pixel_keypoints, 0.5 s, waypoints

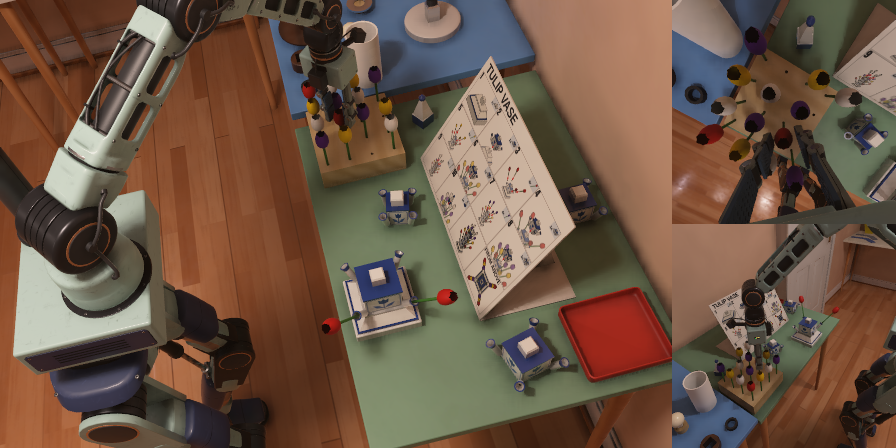R 7 -232 1518, 14 54 83, 83 39 -40, 38. Base. Camera 1212, -13 -56 -82

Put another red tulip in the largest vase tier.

R494276500494332498511341502
